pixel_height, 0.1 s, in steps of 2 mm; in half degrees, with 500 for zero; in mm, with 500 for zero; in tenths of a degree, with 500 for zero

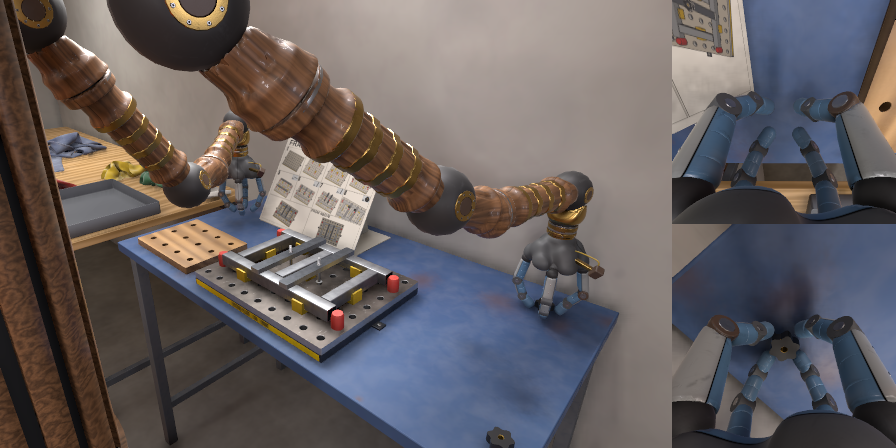R 498 584 895, 0 100 0, -89 0 46, 44, tips 0 -32 179, 32 0 179, 0 32 179, -31 0 179. L -308 547 1413, 0 100 0, 5 0 -100, 42, tips 0 31 179, 31 0 179, 0 -30 179, -31 0 179. Base. Camera 1454, 0 39 92, 100 -1 0

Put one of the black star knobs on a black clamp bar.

R544303435500500500490t500505500i494500500m500494500r506500500 L242206453500500500501t500500500i500500500m500500500r500500500 B500500500
